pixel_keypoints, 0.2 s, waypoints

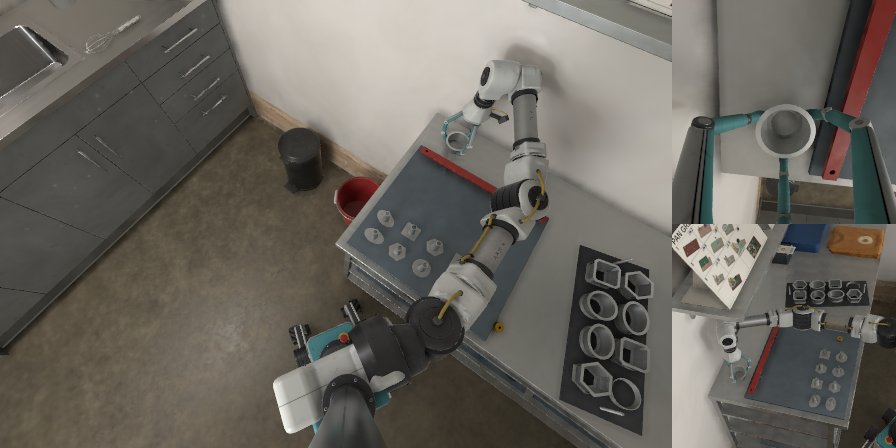R 442 -295 1052, 1 36 93, -86 49 -18, 64, tips 0 -37 199, 34 20 199, -34 19 199. Base. Camera 912, -1 -36 -93

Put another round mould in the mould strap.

R640331451632361455617374457t500508498i487494498m513493497 B500500500
